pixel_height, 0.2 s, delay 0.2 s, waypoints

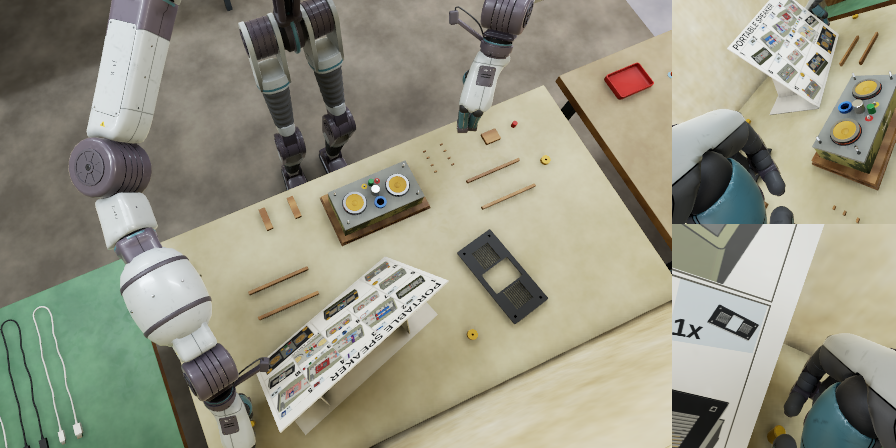R -211 1162 -98, 0 100 0, 16 0 -99, 10, tips 24 37 133, 26 80 136, 9 54 92. L 288 993 587, 0 100 0, 19 0 98, 4, tips 24 -41 133, 26 -76 136, 9 -54 93. Base. Camera 1185, -1 95 31, 100 1 0

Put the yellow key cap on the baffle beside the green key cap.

R249423012499500500501t500500500i500500500m500500499 L462116193500500500501t500499500i500500500m500501500 B500500500
